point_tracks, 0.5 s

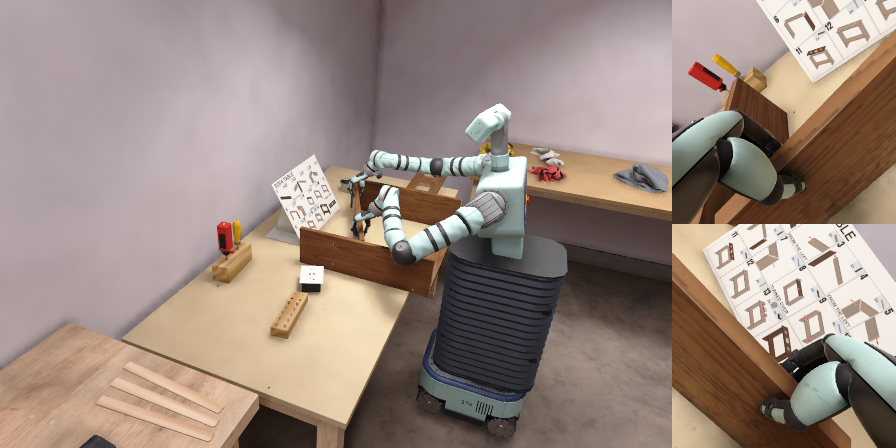R 95 -142 2245, -4 88 48, -100 -3 -3, 13, tips 13 25 104, 21 50 106, 3 51 105. L 99 38 1911, -5 88 48, 100 4 3, 13, tips 12 -25 105, 14 -51 105, 4 -51 105. Base. Camera 1787, 4 -88 -47
0: (356.6, 169.8, 2.188)
1: (358.4, 193.4, 2.245)
2: (351.5, 193.1, 2.244)
3: (0.013, 0.025, 0.104)
4: (0.021, 0.050, 0.106)
5: (0.003, 0.051, 0.105)
10: (361.6, 205.9, 1.854)
11: (363.5, 232.5, 1.912)
12: (355.3, 232.2, 1.911)
13: (0.012, -0.025, 0.105)
14: (0.014, -0.051, 0.105)
15: (0.004, -0.051, 0.105)
base: (0.000, 0.000, 0.000)

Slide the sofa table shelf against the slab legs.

0: (365.5, 169.2, 2.183)
1: (365.7, 193.0, 2.239)
2: (361.5, 192.5, 2.242)
3: (0.017, 0.052, 0.092)
4: (0.017, 0.030, 0.097)
5: (0.003, 0.042, 0.101)
10: (355.0, 204.2, 1.854)
11: (355.6, 231.0, 1.909)
12: (350.7, 230.4, 1.912)
13: (0.016, -0.055, 0.091)
14: (0.017, -0.031, 0.096)
15: (0.004, -0.042, 0.101)
